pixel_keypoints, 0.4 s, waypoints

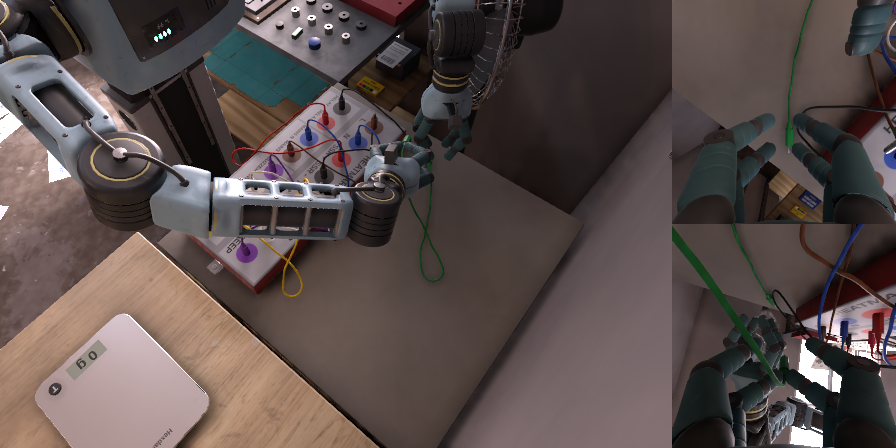R 117 -117 782, 31 -47 83, -95 -13 29, 44, tips 19 -30 131, 19 30 131, -19 8 126, -19 -8 126. L 195 -146 860, 3 67 75, -100 1 4, 18, tips 19 17 131, 19 -17 131, -19 -17 131, -19 17 131. Base. Camera 751, -4 -49 -87

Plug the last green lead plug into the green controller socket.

R551439500583401501550396499t500500500i500500500m500484490r500516490 L608309513589391512611390512t500500500i500500500m500500500r500500500 B500500500
